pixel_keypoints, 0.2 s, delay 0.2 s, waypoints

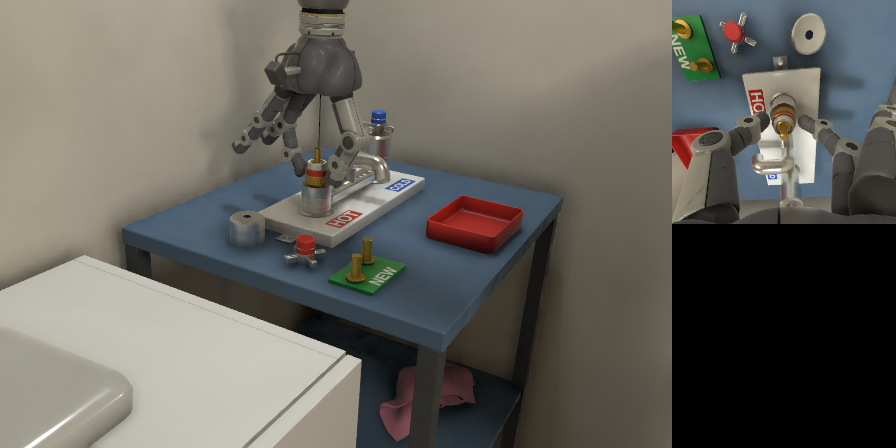R -26 -81 927, -5 92 38, -78 -27 56, 38, tips 0 -32 176, 30 121 160, 0 30 178, -30 123 159. Base. Camera 369, 4 -92 -38

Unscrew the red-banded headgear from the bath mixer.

R483282500489420494472404505t500502500i500504496m500498500r500503497 B500500500
